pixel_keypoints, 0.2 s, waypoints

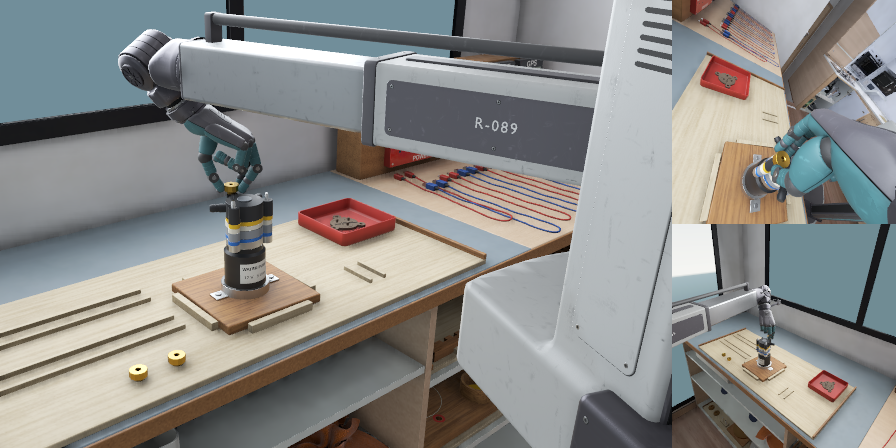R -170 -65 1125, -3 92 39, 98 -6 20, 17, tips 14 32 122, 24 63 122, 6 66 122, -8 28 65, -17 31 57. Base. Camera 572, 3 -92 -38

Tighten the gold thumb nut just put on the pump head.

R392329500383441493406435507t500500500i500501500m500501500r501500500l501500501 B500500500
